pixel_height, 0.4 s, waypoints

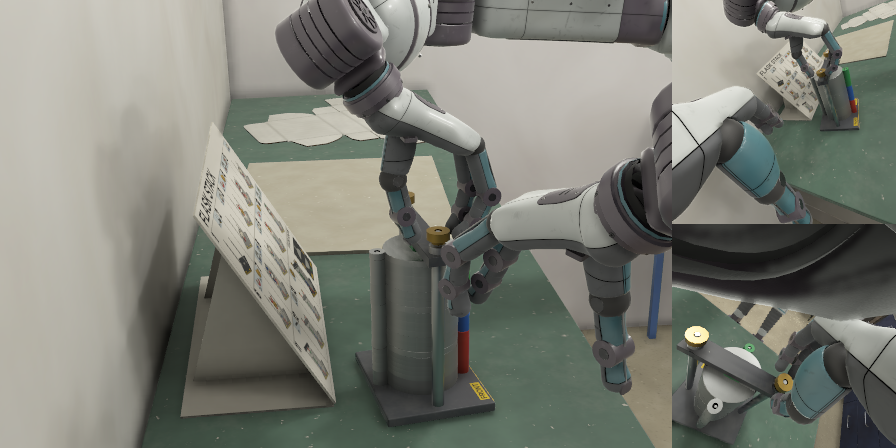R 96 374 953, 0 100 -1, 98 1 19, 32, tips 21 32 153, 34 85 154, 8 85 154. L 154 358 669, -4 97 23, 69 19 -70, 119, tips 22 14 152, 30 -130 154, 6 -130 154. Base. Camera 620, -1 36 93, 100 4 0

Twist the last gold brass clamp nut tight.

R434225246500502500490t501504500i500496500m500494500 L539328262
